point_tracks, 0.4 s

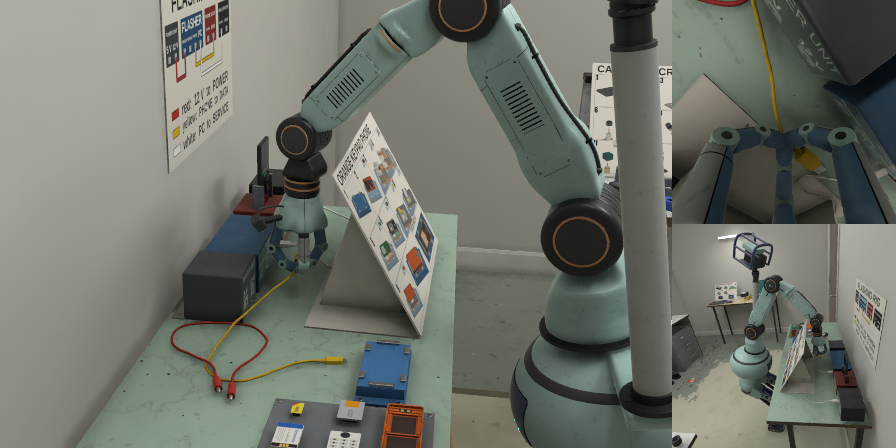R -66 85 1519, -5 92 38, -18 -38 91, 0, tips 0 -6 132, 5 4 132, -5 3 131. Base. Camera 1472, 2 -93 -36
0: (300.1, 208.0, 1.473)
1: (298.2, 274.4, 1.510)
2: (296.6, 269.4, 1.528)
3: (0.000, -0.006, 0.132)
4: (0.005, 0.004, 0.132)
5: (-0.005, 0.003, 0.131)
base: (0.000, 0.000, 0.000)

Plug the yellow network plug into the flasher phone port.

0: (305.8, 200.9, 1.512)
1: (310.2, 266.2, 1.549)
2: (299.8, 260.4, 1.570)
3: (0.000, 0.009, 0.120)
4: (-0.014, -0.009, 0.113)
5: (0.012, -0.007, 0.113)
